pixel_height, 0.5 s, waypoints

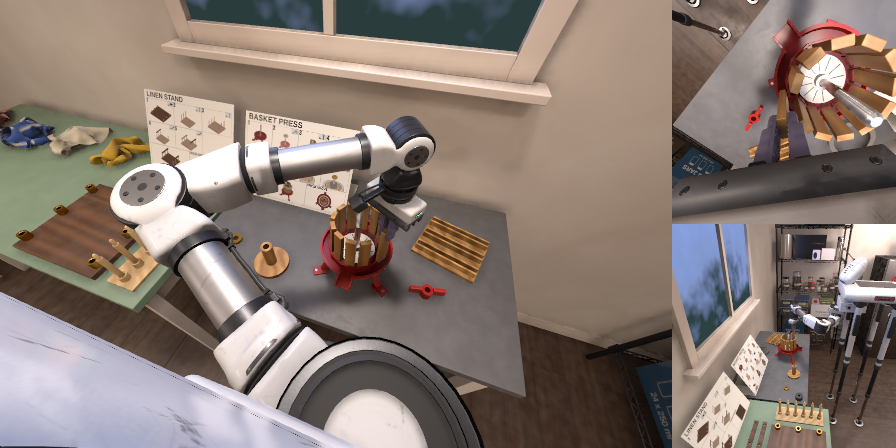R 114 444 343, 1 100 0, -65 1 76, 11. Base. Camera 692, 0 77 64, 100 0 0

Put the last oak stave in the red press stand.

R382233236500500500489 B500500500
